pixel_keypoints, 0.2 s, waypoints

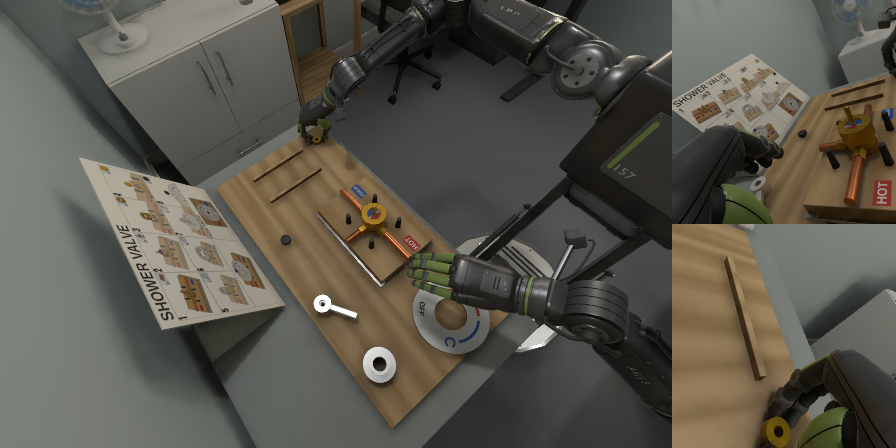R -58 -250 919, 7 47 88, -99 -4 10, 20, tips 15 27 124, 24 63 126, 6 62 125, -10 40 66, -21 39 60. L 201 90 584, -26 15 95, 90 39 19, 96, tips 15 12 123, 21 -106 124, 4 -106 125, -13 -107 122, -28 -104 102. Camera 720, -7 -46 -88

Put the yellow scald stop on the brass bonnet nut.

R474323500483372501476371499t500499500i500494500m501500500r500500500l500500500 L653570500
